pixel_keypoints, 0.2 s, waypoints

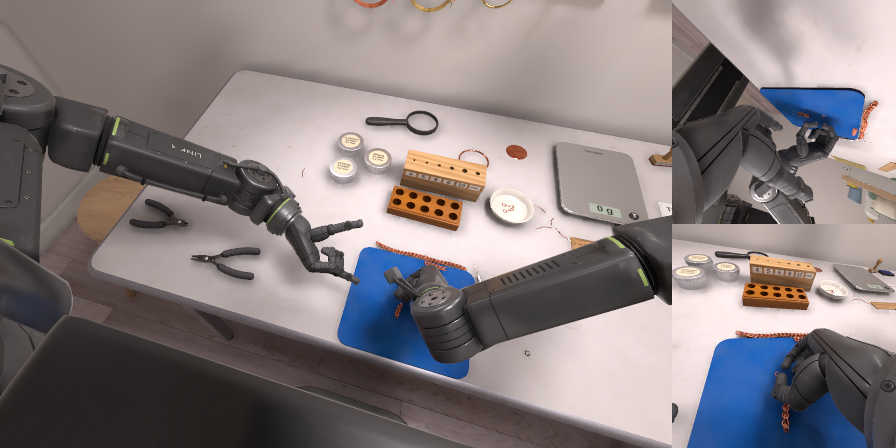R 122 113 601, -42 29 86, 70 -50 51, 0, tips 14 30 91, 15 49 91, 5 36 62, -8 34 56, -18 33 50. L 32 49 543, 100 7 -5, 6 -99 -11, 58, tips 13 10 103, 13 -85 105, 5 -36 62, -8 -34 56, -18 -33 50. Camera 1325, 0 -54 -84

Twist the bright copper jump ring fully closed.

R612576503563595505568587500t500500500i500500500m500500500r500500499l500500500 L447535500520506499516579500t500500500i500499500m500500500r500500500l500500500
